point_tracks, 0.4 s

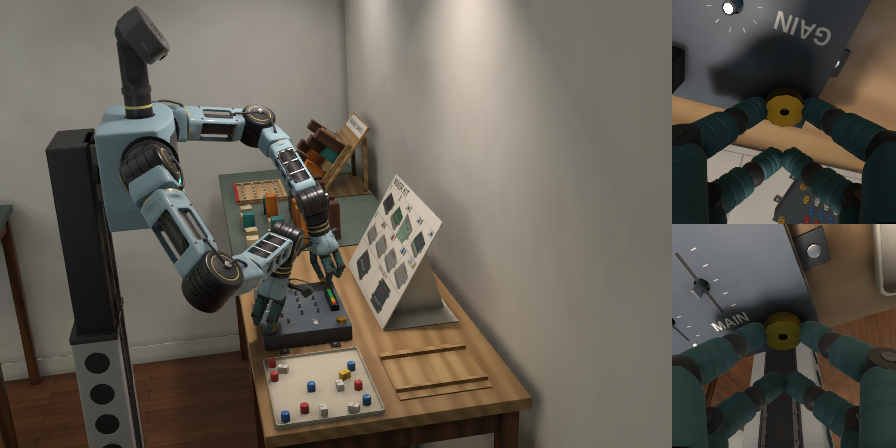R -166 230 1852, -25 89 38, -20 33 -92, 18, tips 18 -18 130, 19 17 131, -19 7 127, -19 -7 127. L -14 137 2094, 22 88 42, -48 -28 83, 19, tips 19 18 131, 19 -17 131, -19 -7 127, -19 6 127. Base. Camera 902, -4 -94 -34
0: (275.2, 276.7, 1.807)
1: (266.3, 317.6, 1.870)
2: (261.7, 324.9, 1.835)
3: (0.018, -0.018, 0.130)
4: (0.019, 0.017, 0.131)
5: (-0.019, 0.007, 0.127)
6: (-0.019, -0.007, 0.127)
10: (319.5, 235.3, 2.043)
11: (326.1, 272.5, 2.110)
12: (333.2, 277.4, 2.077)
13: (0.019, 0.018, 0.131)
14: (0.019, -0.017, 0.131)
15: (-0.019, -0.007, 0.127)
16: (-0.019, 0.006, 0.127)
base: (0.000, 0.000, 0.000)

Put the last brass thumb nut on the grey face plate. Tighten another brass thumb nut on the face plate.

0: (269.0, 279.8, 1.794)
1: (273.3, 318.0, 1.868)
2: (263.8, 319.6, 1.861)
3: (0.018, -0.010, 0.128)
4: (0.019, 0.003, 0.125)
5: (-0.019, 0.005, 0.126)
6: (-0.019, -0.004, 0.126)
10: (319.6, 234.1, 2.050)
11: (331.8, 275.6, 2.088)
12: (326.9, 279.0, 2.069)
13: (0.018, 0.007, 0.128)
14: (0.019, -0.003, 0.125)
15: (-0.019, -0.004, 0.126)
16: (-0.019, 0.003, 0.125)
